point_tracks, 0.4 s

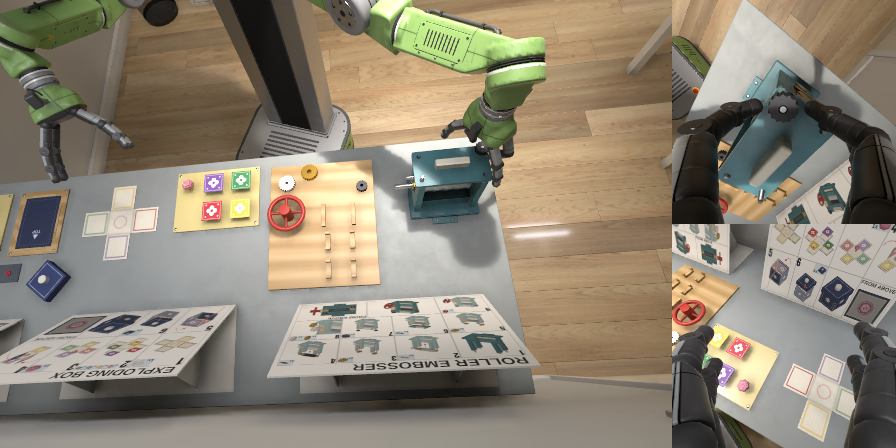R -503 -134 807, 43 85 30, -87 48 -11, 126, tips 18 -74 147, 18 74 147, -18 74 147, -18 -74 147. L 292 -150 809, 11 33 94, 60 73 -33, 38, tips 18 26 146, 18 -28 147, -18 -74 147, -18 74 147. Base. Camera 918, -12 -33 -94
0: (54.0, 103.3, 0.770)
1: (124.5, 142.0, 0.815)
2: (57.9, 174.5, 0.799)
3: (0.018, -0.074, 0.147)
4: (0.018, 0.074, 0.147)
5: (-0.018, 0.074, 0.147)
6: (-0.018, -0.074, 0.147)
10: (490.9, 117.0, 0.697)
11: (486.1, 160.2, 0.800)
12: (465.8, 141.5, 0.819)
13: (0.018, 0.026, 0.146)
14: (0.018, -0.028, 0.147)
15: (-0.018, -0.074, 0.147)
16: (-0.018, 0.074, 0.147)
base: (0.000, 0.000, 0.000)

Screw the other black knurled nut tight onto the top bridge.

0: (54.1, 103.2, 0.770)
1: (124.6, 142.0, 0.815)
2: (58.0, 174.5, 0.798)
10: (499.5, 97.6, 0.646)
11: (493.2, 146.5, 0.749)
12: (471.4, 126.9, 0.768)
13: (0.018, 0.026, 0.147)
15: (-0.018, -0.074, 0.146)
16: (-0.018, 0.074, 0.146)
